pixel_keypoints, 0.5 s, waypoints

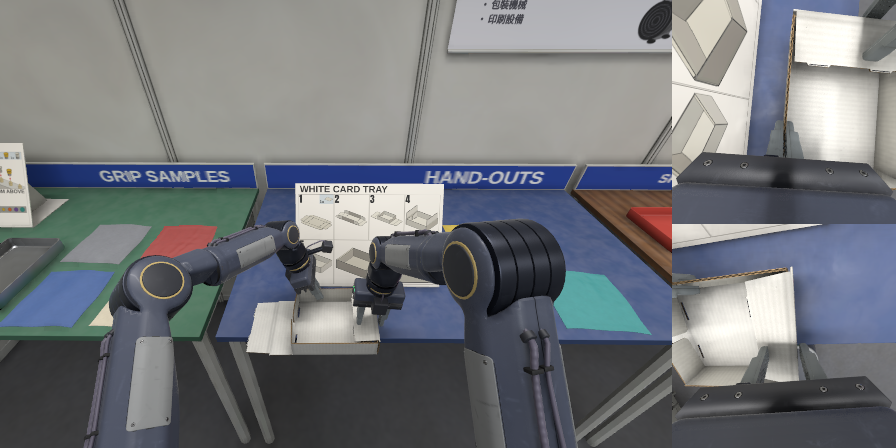R 84 235 769, -12 79 60, 99 9 7, 43. L -48 192 862, 37 74 56, 0 60 -80, 2. Base. Camera 1511, 0 -80 -61

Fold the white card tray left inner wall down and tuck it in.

R540595506521642507544644504 L463559500482605504482600496 B500500500
